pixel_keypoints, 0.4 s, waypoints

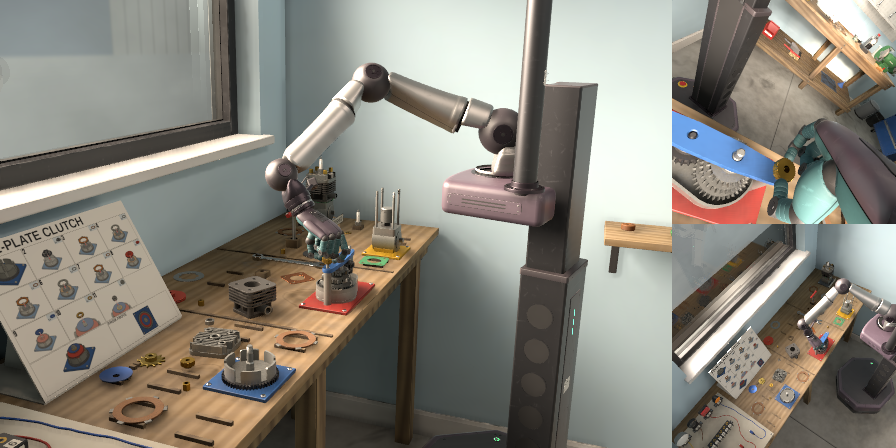R -20 94 1598, 0 96 27, 89 13 -45, 12, tips 17 28 106, 17 65 108, 6 45 63, -10 42 56, -22 42 51. Base. Camera 618, 1 -97 -26

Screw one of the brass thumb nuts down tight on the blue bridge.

R490489501487561500495563503t501510495i501489495m500500500r500500500l500500500 B500500500
